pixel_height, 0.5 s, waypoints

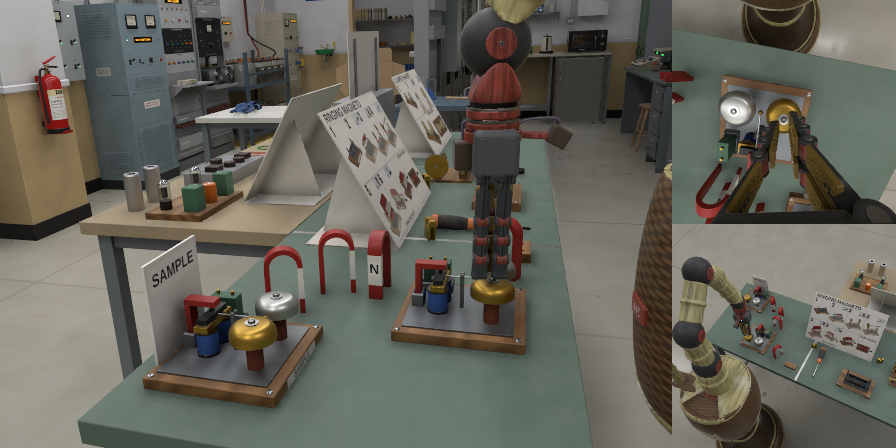R 188 293 723, 0 100 0, -8 0 -100, 13. Base. Camera 400, -1 31 95, 100 5 0

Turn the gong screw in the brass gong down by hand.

R491262107500370500500 B500500500
